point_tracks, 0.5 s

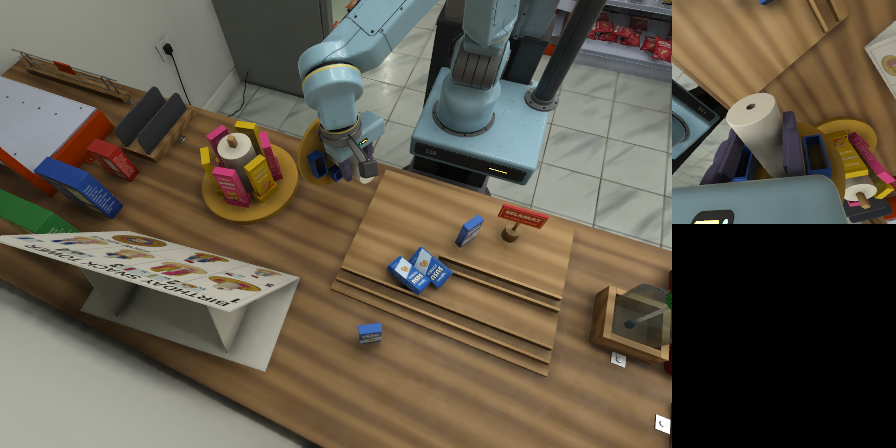R 24 -94 705, 16 60 79, -77 57 -27, 41. Base. Camera 1604, -7 -48 -87
0: (337.8, 118.3, 0.611)
1: (360.9, 162.6, 0.713)
2: (335.2, 180.6, 0.697)
base: (0.000, 0.000, 0.000)

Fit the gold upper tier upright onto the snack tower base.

0: (309.1, 95.0, 0.619)
1: (340.6, 151.5, 0.701)
2: (315.7, 164.0, 0.690)
